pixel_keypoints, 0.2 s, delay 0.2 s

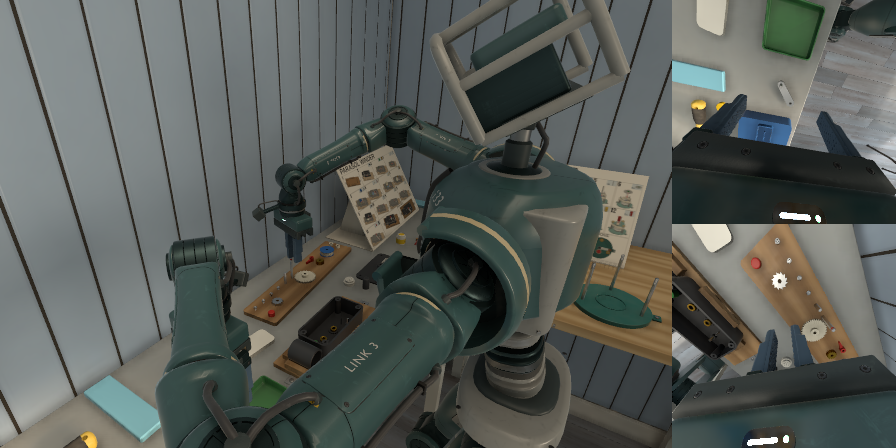R -108 81 1005, 0 91 42, -62 -33 71, 20. L -177 237 584, 0 90 43, 85 23 -48, 99. Base. Camera 1494, 1 -90 -43

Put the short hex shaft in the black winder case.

R451474569456538565450529566 L371638500
